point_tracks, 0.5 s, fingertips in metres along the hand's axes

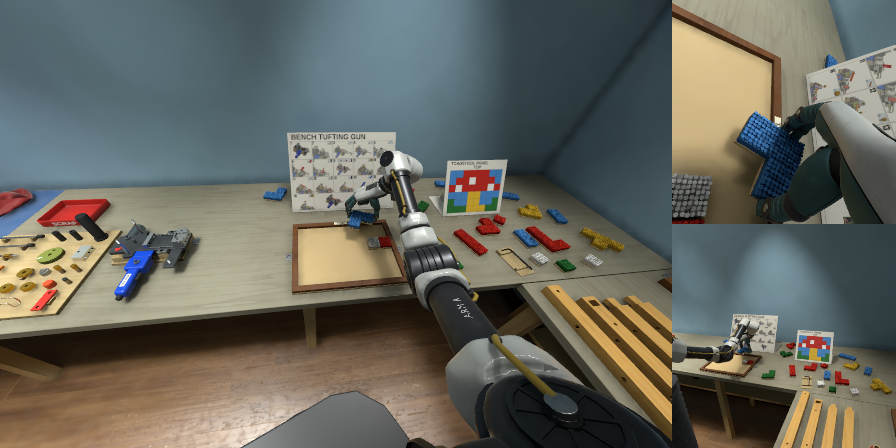R 93 -28 793, -5 73 69, -97 -21 15, 74, tips 15 2 124, 23 91 125, 6 91 125, -10 43 56, -22 42 51. Base. Head -26 38. Camera 600, 5 -72 -69
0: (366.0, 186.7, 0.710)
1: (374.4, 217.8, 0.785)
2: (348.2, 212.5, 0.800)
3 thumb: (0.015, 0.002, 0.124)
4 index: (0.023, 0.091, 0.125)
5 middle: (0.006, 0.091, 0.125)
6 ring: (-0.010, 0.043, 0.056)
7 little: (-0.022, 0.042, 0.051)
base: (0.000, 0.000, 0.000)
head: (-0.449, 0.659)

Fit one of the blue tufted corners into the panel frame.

0: (366.2, 186.8, 0.711)
1: (372.4, 217.4, 0.787)
2: (350.4, 212.9, 0.799)
3 thumb: (0.016, 0.018, 0.124)
4 index: (0.023, 0.083, 0.126)
5 middle: (0.007, 0.082, 0.124)
7 little: (-0.022, 0.041, 0.051)
base: (-0.037, -0.047, 0.260)
